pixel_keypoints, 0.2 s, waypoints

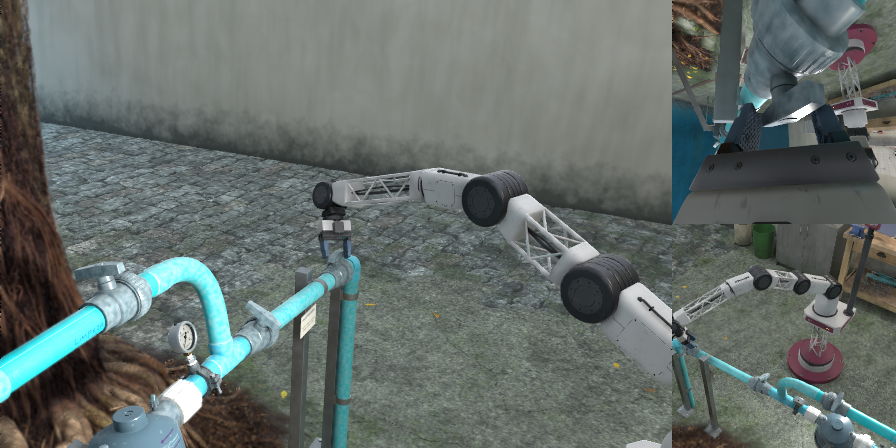R 1 94 2265, 8 97 -25, 94 1 34, 62. Camera 1742, 6 -94 -34

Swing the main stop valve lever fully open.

R496488501482542498517543503
